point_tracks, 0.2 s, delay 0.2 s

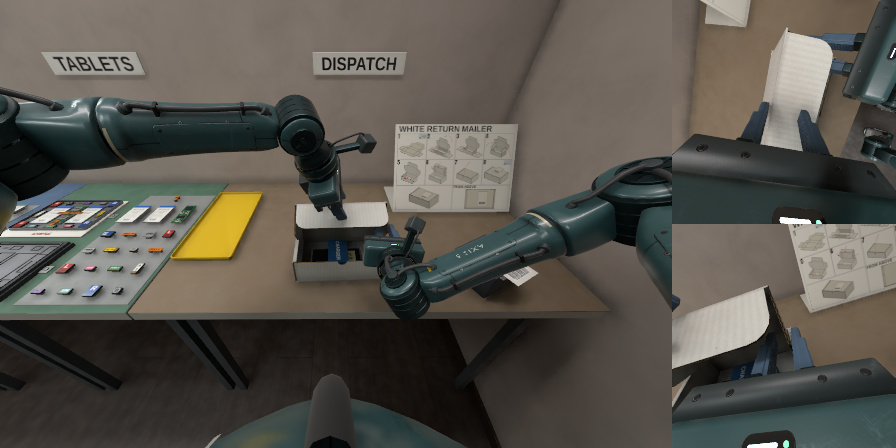R 115 13 532, 4 -45 89, 100 7 -1, 20. L 10 -41 483, 29 44 85, 3 88 -47, 41. Base. Head -1 38. Camera 1288, 0 -79 -62
0: (392.9, 258.4, 0.425)
1: (374.9, 227.7, 0.532)
2: (392.0, 229.0, 0.532)
10: (320.1, 167.7, 0.381)
11: (340.1, 216.5, 0.468)
12: (339.0, 192.5, 0.497)
base: (0.000, 0.000, 0.000)
head: (-0.017, 0.663)

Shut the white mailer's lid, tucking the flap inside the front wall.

0: (397.8, 269.1, 0.393)
1: (377.9, 234.8, 0.501)
2: (394.6, 235.9, 0.501)
10: (320.1, 168.0, 0.381)
11: (340.1, 216.7, 0.468)
12: (339.0, 192.6, 0.497)
